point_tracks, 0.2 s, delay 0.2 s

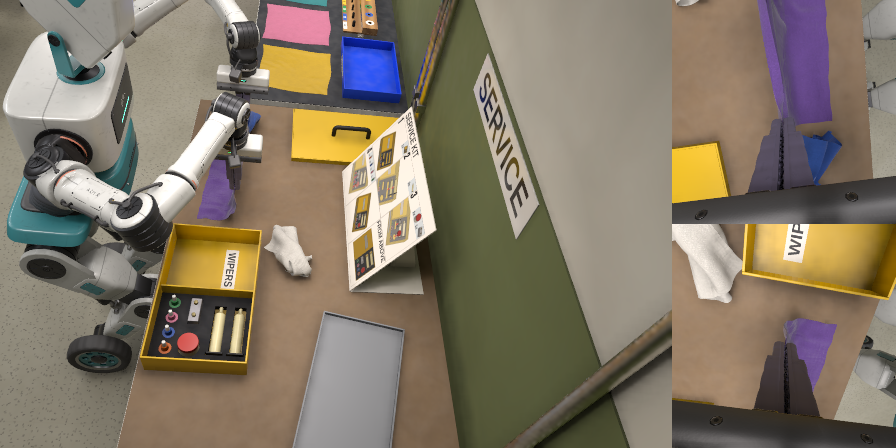R -249 -101 1311, -13 52 85, -99 -7 -12, 2. L -255 -264 1445, -14 73 67, -99 -7 -12, 2. Base. Camera 1131, 13 -63 -77
0: (232.5, 151.7, 1.210)
1: (238.4, 182.6, 1.312)
2: (229.5, 182.0, 1.310)
10: (242.3, 86.2, 1.364)
11: (237.4, 125.5, 1.444)
12: (245.6, 126.3, 1.447)
base: (0.000, 0.000, 0.000)

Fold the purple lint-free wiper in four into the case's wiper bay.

0: (245.4, 161.0, 1.233)
1: (250.0, 190.7, 1.336)
2: (241.9, 190.1, 1.333)
10: (253.7, 95.7, 1.389)
11: (248.6, 133.9, 1.468)
12: (256.2, 134.6, 1.471)
